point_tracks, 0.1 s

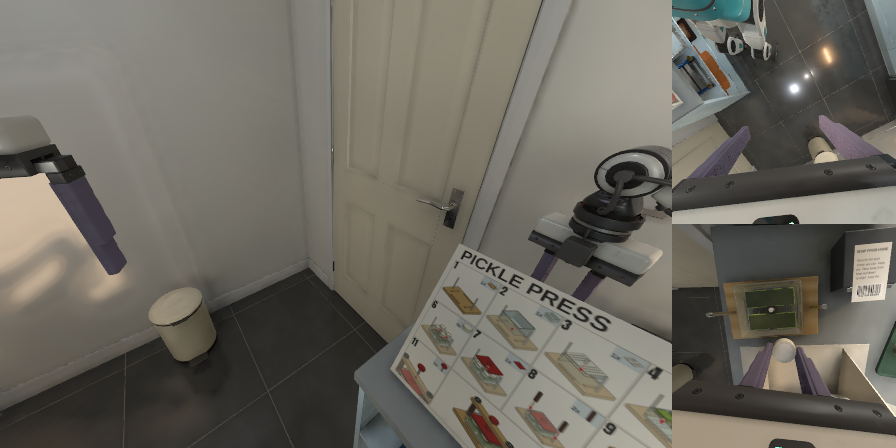R 391 154 438, 0 86 51, 46 45 -76, 42. L -345 56 277, 0 86 51, -97 13 -22, 128. Base. Camera 521, 0 -86 -51
0: (578.3, 254.4, 0.377)
1: (526.1, 293.9, 0.461)
2: (564.1, 317.9, 0.414)
10: (-38.0, 171.9, 0.216)
11: (-38.8, 282.1, 0.261)
12: (117.1, 259.9, 0.294)
base: (0.000, 0.000, 0.000)

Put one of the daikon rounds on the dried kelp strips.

0: (578.7, 257.1, 0.399)
1: (528.7, 295.2, 0.482)
2: (565.7, 315.9, 0.438)
10: (-38.2, 171.9, 0.216)
11: (-38.9, 282.1, 0.261)
12: (117.0, 259.9, 0.294)
